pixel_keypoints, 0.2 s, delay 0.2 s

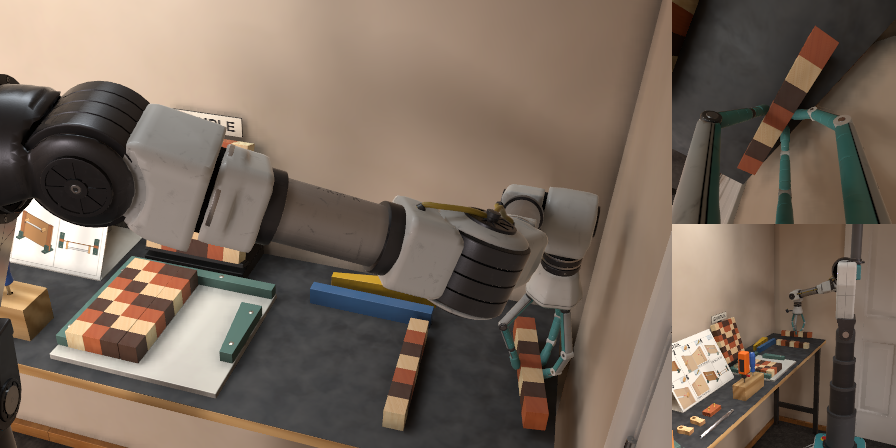R 337 236 1215, -2 85 53, 99 10 -11, 30, tips 0 -31 200, 14 10 199, -13 10 199. Base. Camera 878, 2 -85 -53

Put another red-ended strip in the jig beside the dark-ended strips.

R671579486650665486672669487t500523494i498485497m503484496 B500500500
